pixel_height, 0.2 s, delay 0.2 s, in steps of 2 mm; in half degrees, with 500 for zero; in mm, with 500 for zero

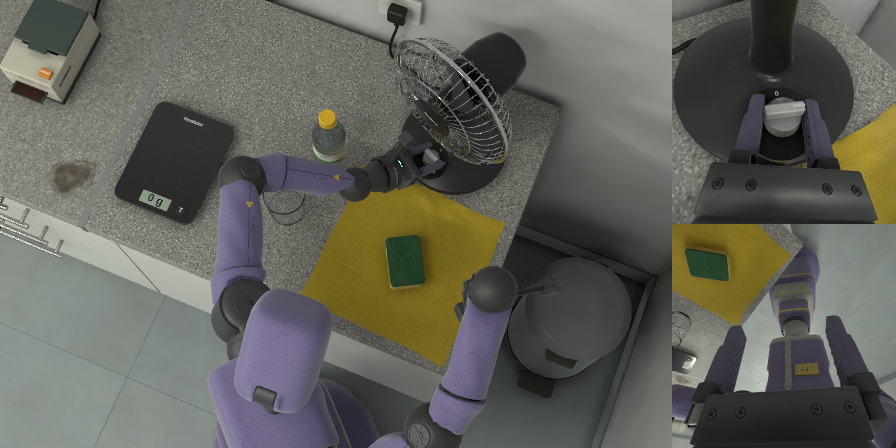R 173 1501 304, 0 100 0, 38 0 -93, 68. L 127 1785 669, 81 39 44, 48 0 -88, 31. Camera 2708, -3 96 29, 100 3 0

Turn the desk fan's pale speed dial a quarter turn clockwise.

R478314604 L429155461500500500517
